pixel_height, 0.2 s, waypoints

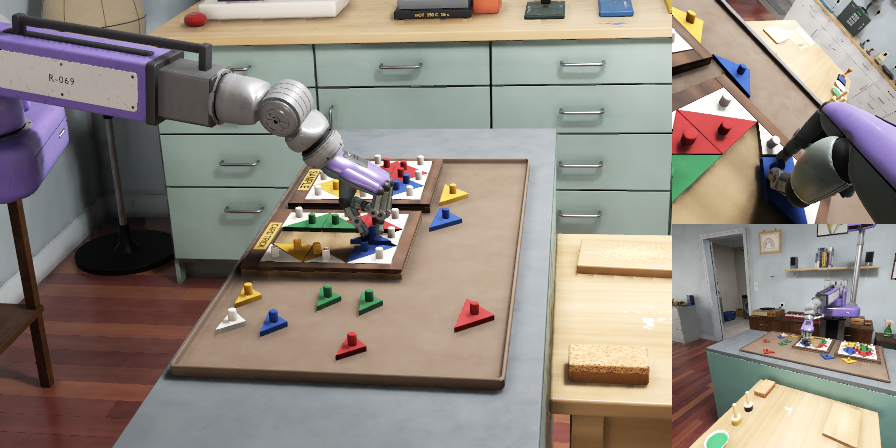R 11 640 1590, 1 100 0, 100 0 -3, 0, tips 15 39 122, 16 62 122, 7 33 73, -8 28 67, -17 31 59. Base. Camera 688, -2 37 93, 100 6 0

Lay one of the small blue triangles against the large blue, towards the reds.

R369229044500500500501t501508497i501494499m500500500r500500500l501500501 B500500500
